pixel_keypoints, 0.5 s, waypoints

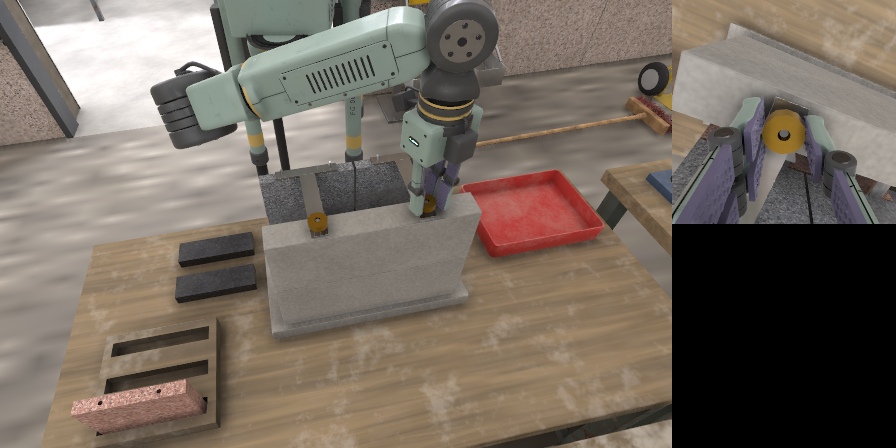R 134 -38 594, 4 66 75, -84 43 -33, 27. Base. Camera 711, -4 -66 -75

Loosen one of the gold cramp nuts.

R602358500604445507574474492 B500500500
